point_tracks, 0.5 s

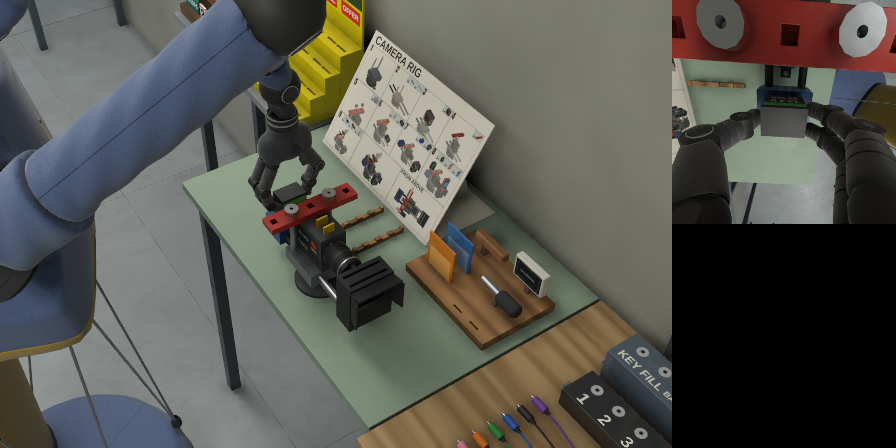R -95 -61 1772, 3 72 69, -85 38 -37, 53, tips 0 -39 176, 15 37 178, -15 37 178. Base. Camera 1342, -1 -71 -70
0: (284.2, 146.5, 1.690)
1: (303.7, 186.3, 1.786)
2: (272.5, 199.6, 1.759)
3: (0.000, -0.039, 0.176)
4: (0.015, 0.037, 0.178)
5: (-0.015, 0.037, 0.178)
base: (0.000, 0.000, 0.000)

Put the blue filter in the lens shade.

0: (283.3, 133.1, 1.666)
1: (306.2, 172.8, 1.764)
2: (268.2, 188.8, 1.732)
3: (0.000, -0.046, 0.176)
4: (0.015, 0.045, 0.178)
5: (-0.015, 0.045, 0.178)
